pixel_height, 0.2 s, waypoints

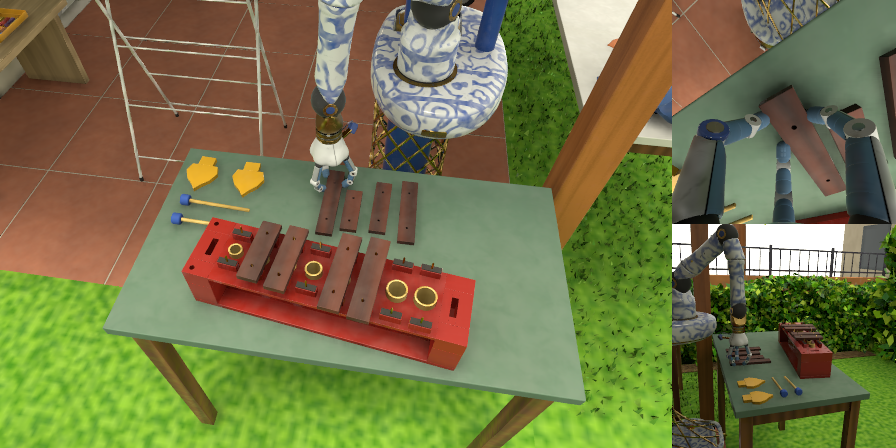R -15 883 817, 0 100 0, 36 0 -93, 44, tips 0 -27 146, 32 19 147, -23 12 145. Base. Camera 901, 0 79 61, 100 0 0

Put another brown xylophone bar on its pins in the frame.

R329173042500500500485t500505498i486489496m508502498 B500500500
